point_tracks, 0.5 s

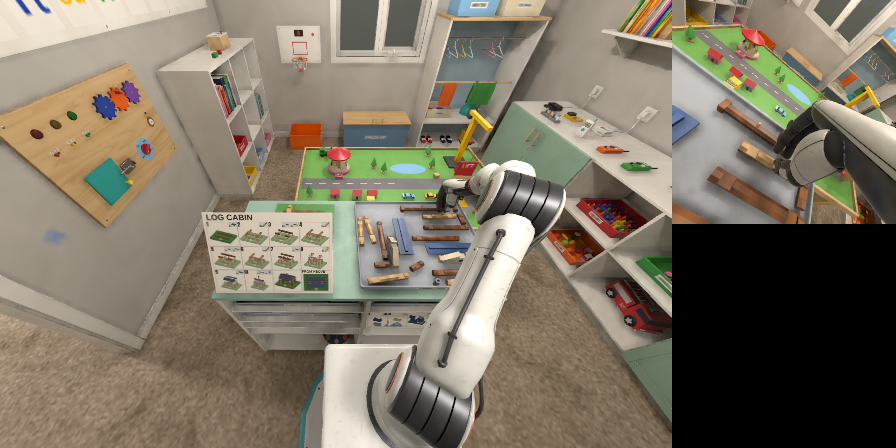R 480 -69 1006, 1 67 74, -3 -74 67, 7, tips 22 52 176, 33 80 178, 9 82 178, -14 57 94, -30 56 84. Base. Head 0 48. Camera 774, 0 -67 -74
0: (452.0, 186.5, 0.917)
1: (443.0, 209.8, 0.997)
2: (440.8, 205.6, 1.016)
3: (0.022, 0.052, 0.176)
4: (0.033, 0.080, 0.178)
5: (0.009, 0.082, 0.178)
6: (-0.014, 0.057, 0.094)
7: (-0.030, 0.056, 0.084)
base: (0.000, 0.000, 0.000)
head: (0.001, 0.837)

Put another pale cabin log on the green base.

0: (451.8, 186.9, 0.919)
1: (442.8, 210.2, 0.999)
2: (440.6, 205.9, 1.017)
3: (0.022, 0.052, 0.177)
4: (0.033, 0.081, 0.178)
5: (0.009, 0.081, 0.178)
6: (-0.014, 0.057, 0.093)
7: (-0.029, 0.055, 0.085)
head: (-0.001, 0.836)
